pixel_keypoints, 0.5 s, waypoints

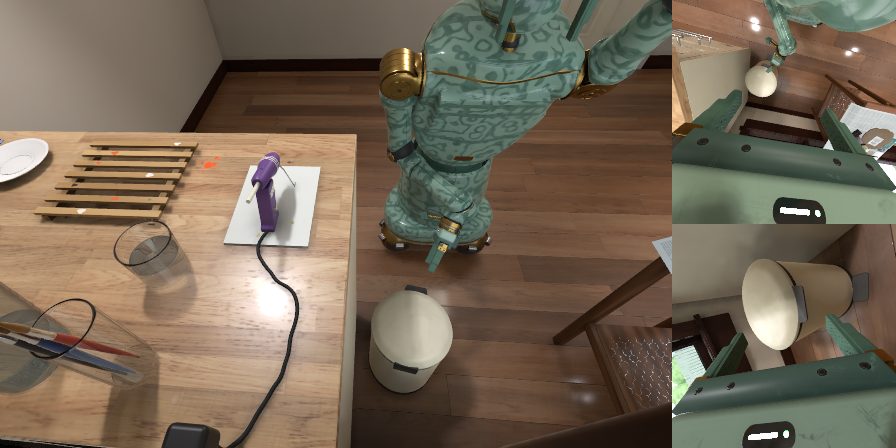R 303 128 1064, -39 90 19, 21 -11 97, 109. L 349 -332 576, 5 62 79, 100 3 -9, 110. Camera 1381, -5 -62 -78

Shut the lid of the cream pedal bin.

done
